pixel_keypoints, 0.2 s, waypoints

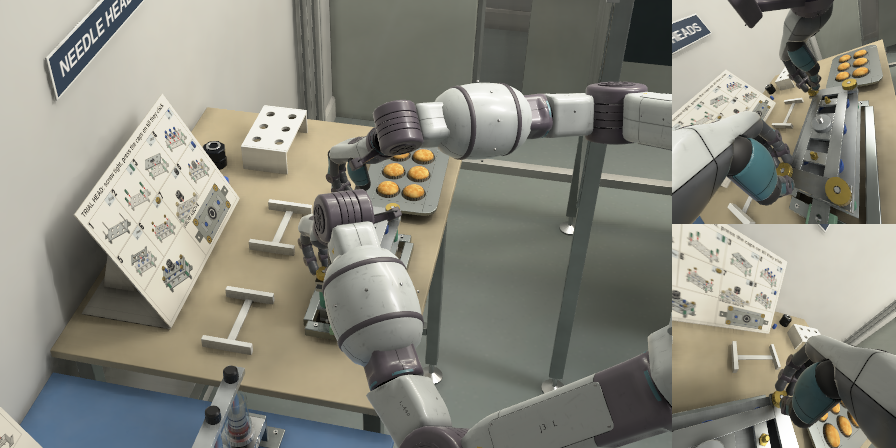R 30 -56 1954, 1 77 64, -61 -50 61, 5, tips 14 48 150, 33 71 152, 9 76 154. L -20 87 1800, 2 77 64, 49 55 -68, 18, tips 20 -39 153, 34 -76 154, 8 -78 154. Base. Camera 1349, -3 -77 -64

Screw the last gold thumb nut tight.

R513389502517464503511457501t508503499i499501500m499497497 L485494501490572503485561498t501475492i497513495m500511495 B500500500
